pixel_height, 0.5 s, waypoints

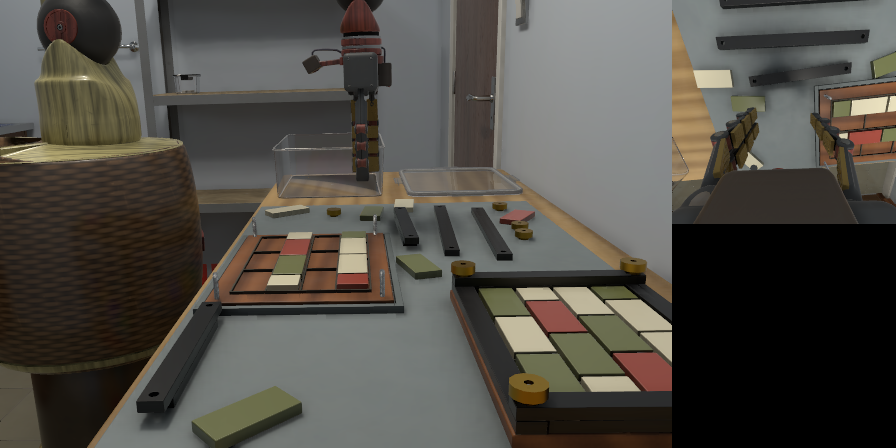R 42 153 1005, 1 100 -1, -10 -1 -99, 85. Camera 268, -1 24 97, 100 3 0

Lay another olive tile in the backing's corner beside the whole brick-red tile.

R369185068501505500503
